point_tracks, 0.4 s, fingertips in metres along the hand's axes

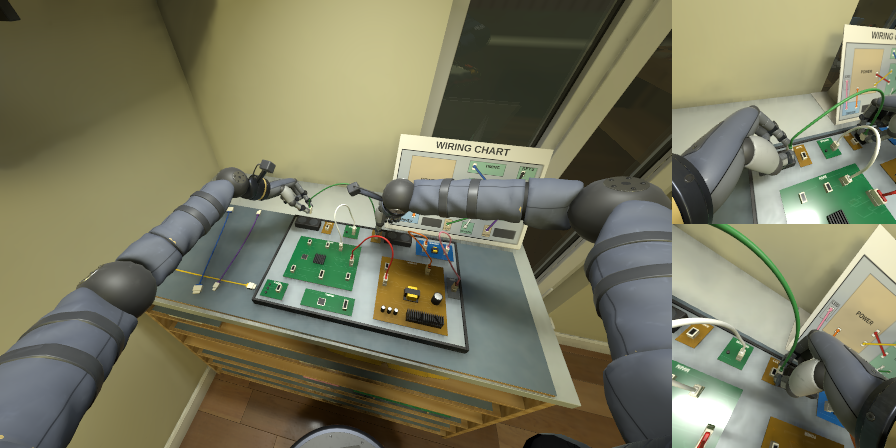R 124 12 741, -13 72 68, 27 -63 72, 1, tips 15 36 124, 16 59 125, 6 45 63, -10 42 56, -22 41 51. L -84 -51 749, 65 64 41, -24 69 -69, 1, tips 15 -35 124, 17 -58 126, 6 -45 63, -10 -43 56, -22 -42 51. Base. Camera 626, 0 -70 -71
0: (388.4, 194.3, 0.659)
1: (376.8, 229.5, 0.733)
2: (377.9, 224.9, 0.748)
3 thumb: (0.015, 0.036, 0.124)
4 index: (0.016, 0.059, 0.125)
5 middle: (0.006, 0.045, 0.063)
6 ring: (-0.010, 0.042, 0.056)
7 little: (-0.022, 0.041, 0.051)
10: (276.1, 176.7, 0.700)
11: (305.3, 208.1, 0.742)
12: (307.6, 203.4, 0.756)
13 thumb: (0.015, -0.035, 0.124)
14 index: (0.017, -0.058, 0.126)
15 middle: (0.006, -0.045, 0.063)
16 ring: (-0.010, -0.043, 0.056)
17 little: (-0.022, -0.042, 0.051)
base: (0.000, 0.000, 0.000)

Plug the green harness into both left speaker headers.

0: (389.2, 194.6, 0.663)
1: (377.6, 229.3, 0.738)
2: (378.6, 224.9, 0.753)
3 thumb: (0.016, 0.047, 0.120)
4 index: (0.018, 0.049, 0.121)
6 ring: (-0.011, 0.042, 0.056)
7 little: (-0.021, 0.041, 0.051)
10: (277.0, 177.6, 0.706)
11: (306.4, 208.1, 0.748)
12: (308.5, 203.8, 0.762)
13 thumb: (0.016, -0.041, 0.122)
14 index: (0.017, -0.050, 0.124)
17 little: (-0.022, -0.042, 0.052)
